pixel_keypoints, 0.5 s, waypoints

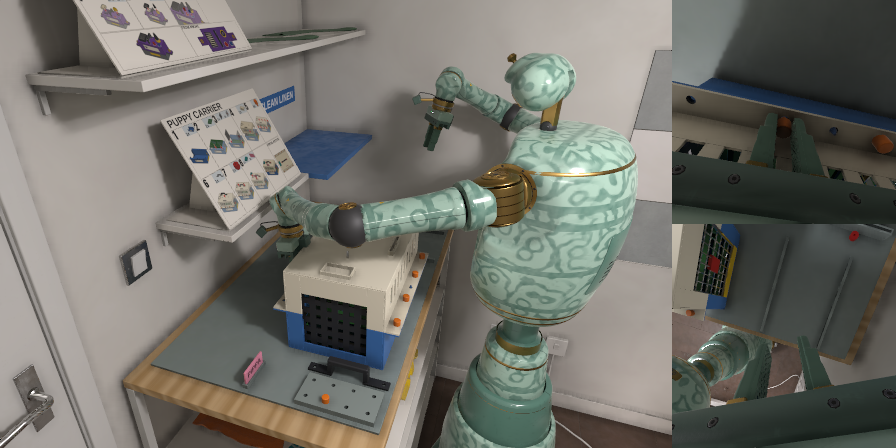R 309 -261 1512, -23 89 40, -16 -44 88, 31. L -104 135 1277, 12 91 40, 34 -42 84, 16. Base. Camera 1728, -1 -89 -45

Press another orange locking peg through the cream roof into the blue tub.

R603329500 L456523507464577501462582512 B500500500
